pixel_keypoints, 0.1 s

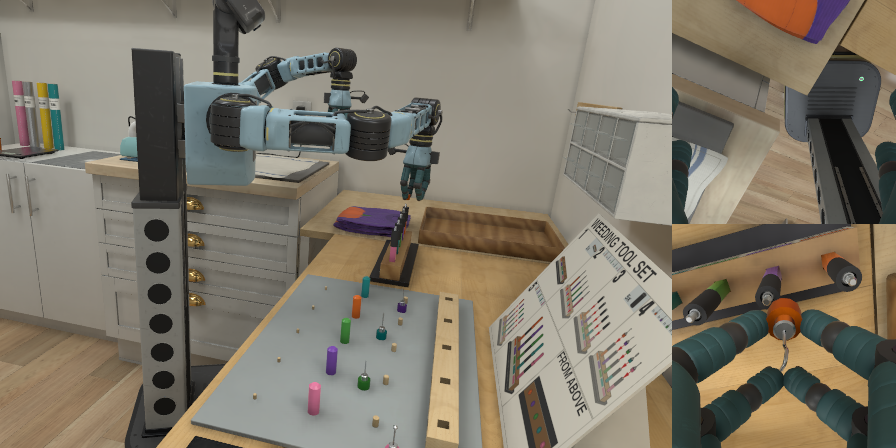R 210 -79 1280, -8 95 29, 45 -22 86, 14, tips 18 -15 131, 19 15 131, -19 7 128, -19 -8 128. L 5 -285 1493, -7 95 29, 21 30 -93, 112, tips 19 66 131, 19 -66 131, -19 -66 131, -19 66 131. Base. Camera 466, 6 -95 -29

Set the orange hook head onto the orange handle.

R581388533575454537578452528t500505498i500492497m500501500r500499500 L503306500505368500496360500 B500500500
